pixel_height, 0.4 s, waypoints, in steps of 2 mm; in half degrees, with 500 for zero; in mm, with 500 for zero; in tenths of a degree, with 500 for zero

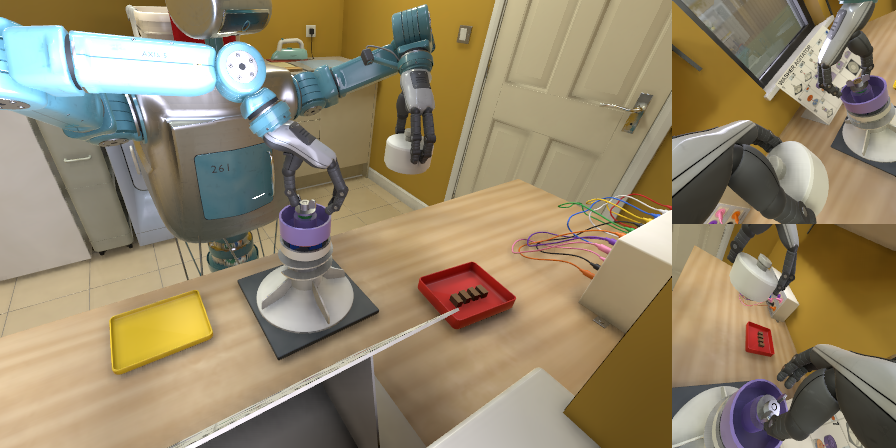R -28 290 499, 0 100 0, 97 0 -25, 48, tips 12 17 124, 24 80 125, 6 79 125. L 152 236 637, 0 100 0, -19 0 98, 85, tips 15 3 124, 21 -98 126, 4 -97 125. Base. Camera 1328, 2 56 83, 100 -4 0

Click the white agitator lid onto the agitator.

R330197519500500500505t505495501i500500499m500500500 L407146546500500500486t500487501i499507501m500505500 B500500500
